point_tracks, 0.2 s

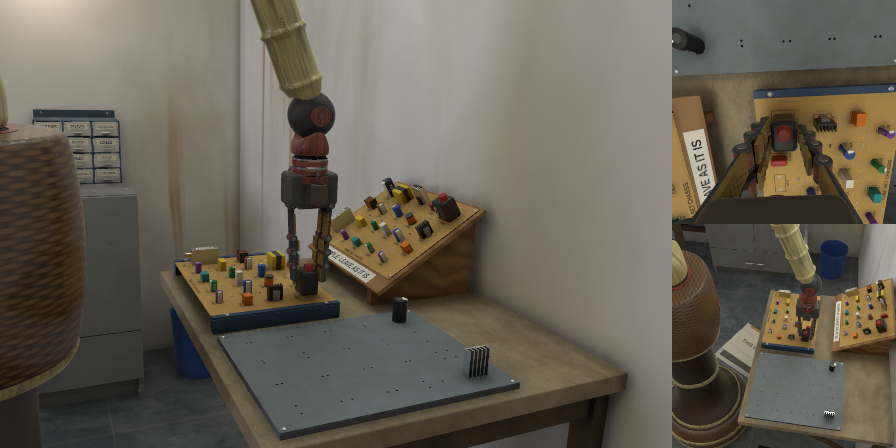R -53 82 1133, -4 97 23, -91 6 -41, 33. Camera 412, 4 -97 -23
0: (307.8, 203.5, 1.106)
1: (319.4, 266.9, 1.144)
2: (292.2, 269.5, 1.122)

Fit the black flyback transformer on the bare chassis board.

0: (308.4, 204.1, 1.105)
1: (317.7, 267.8, 1.141)
2: (295.2, 269.9, 1.123)
